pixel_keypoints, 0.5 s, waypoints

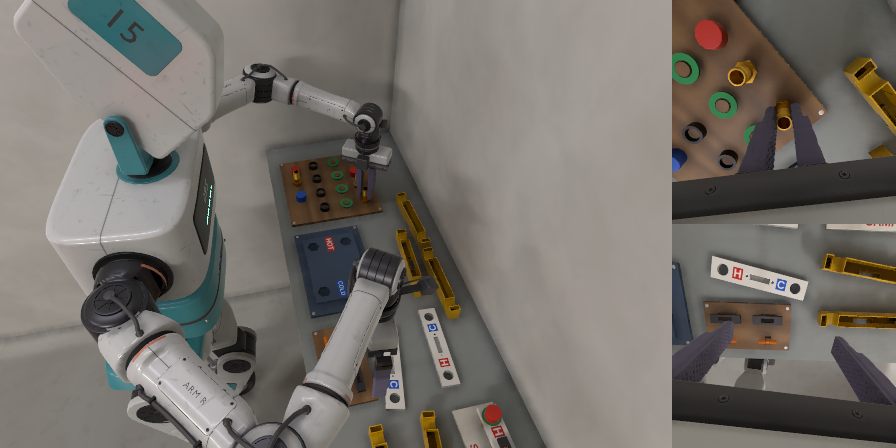R 70 248 897, 1 68 73, 10 72 -68, 128. L 85 -91 1397, 1 68 73, 93 26 -25, 19. Base. Camera 991, -2 -68 -73

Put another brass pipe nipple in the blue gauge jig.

R539643500 L524403447526455452520452449
